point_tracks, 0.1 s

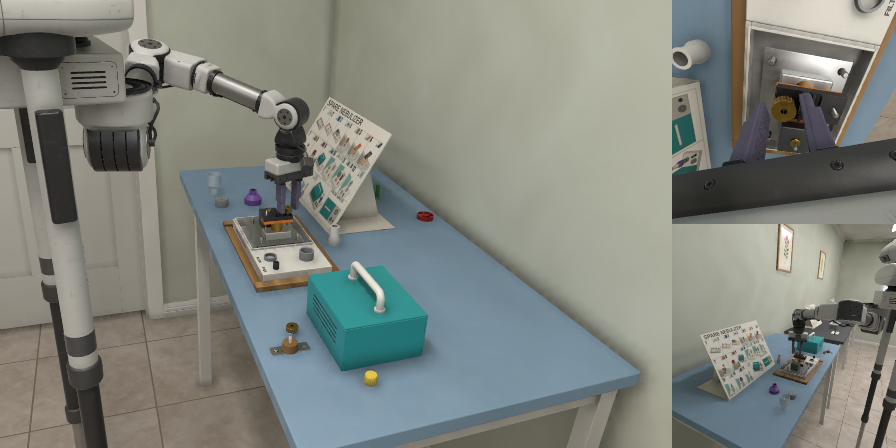R -115 -43 1405, -7 91 41, -72 24 -65, 32. Base. Camera 1490, 7 -91 -41
0: (288.8, 157.0, 1.356)
1: (295.2, 202.5, 1.422)
2: (278.6, 207.3, 1.388)
base: (0.000, 0.000, 0.000)

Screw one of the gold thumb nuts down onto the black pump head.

0: (288.9, 156.9, 1.356)
1: (290.2, 203.9, 1.411)
2: (283.8, 205.7, 1.398)
